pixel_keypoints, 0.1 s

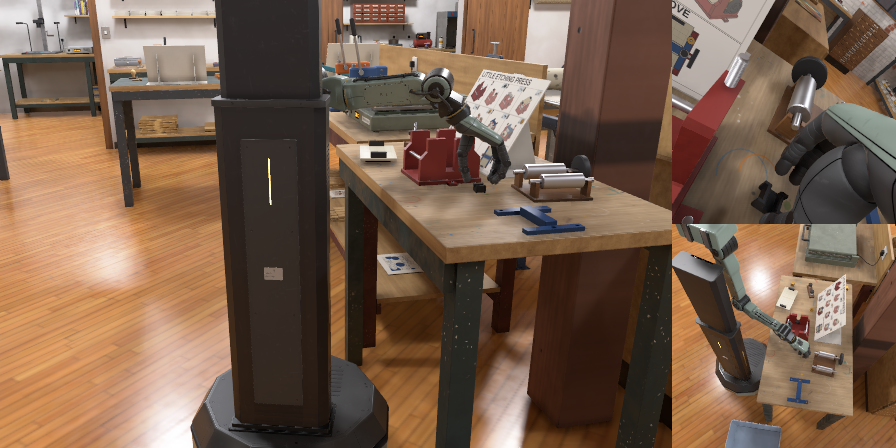R 370 -125 1548, 0 95 32, 100 -1 2, 44, tips 19 25 149, 27 87 150, 5 88 150, -16 88 146. Base. Camera 1300, 0 -95 -32

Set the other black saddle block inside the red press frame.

R645366504631436503653435503t500500500r500500500 B500500500
